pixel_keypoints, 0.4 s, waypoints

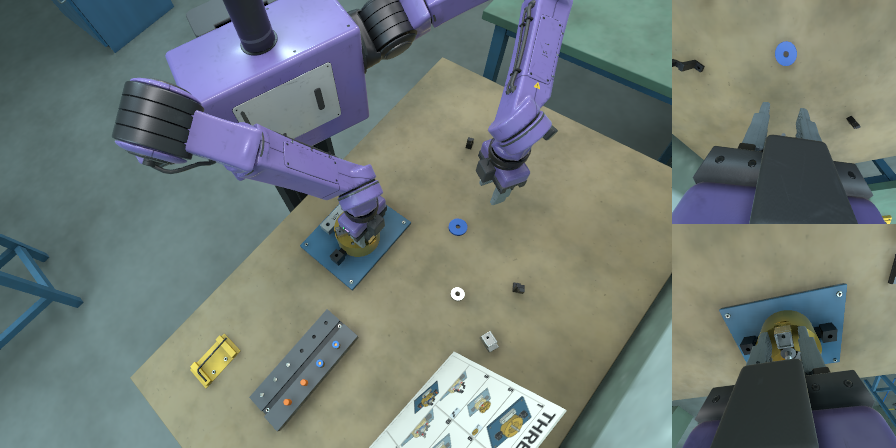R 69 21 886, 15 41 90, -67 71 -21, 40. L 331 -73 832, 15 41 90, -29 -85 44, 40. Base. Camera 898, -15 -41 -90

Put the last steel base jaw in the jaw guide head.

R516467437532490445514521444 L672438483654463485660501486 B500500500
